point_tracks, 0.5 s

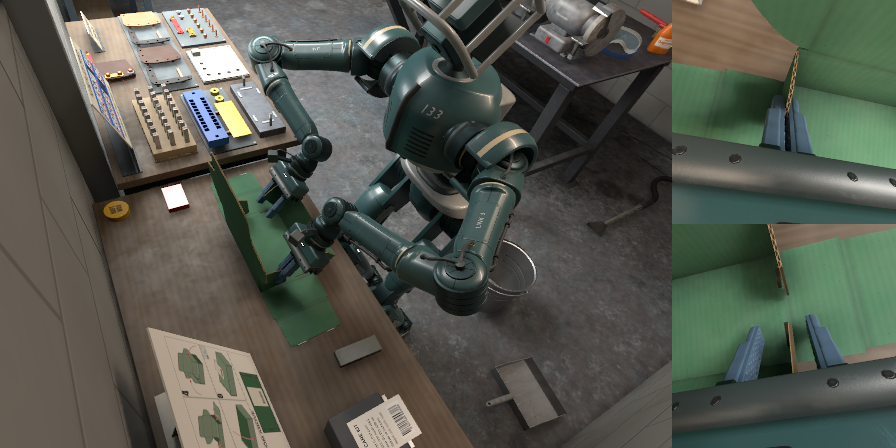R -185 -47 1107, -66 68 32, -50 -71 49, 46. L -130 119 956, -67 67 32, -48 -71 51, 2. Base. Camera 1647, 13 -63 -77
0: (293.8, 172.8, 1.069)
1: (270.4, 214.2, 1.091)
2: (260.0, 196.8, 1.123)
10: (312.2, 240.3, 0.917)
11: (276.1, 271.2, 0.962)
12: (280.1, 278.9, 0.950)
base: (0.000, 0.000, 0.000)

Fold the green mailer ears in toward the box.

0: (281.6, 175.6, 1.053)
1: (257.5, 216.2, 1.078)
2: (248.9, 201.0, 1.106)
10: (311.0, 242.4, 0.922)
11: (276.0, 273.4, 0.967)
12: (279.5, 280.2, 0.957)
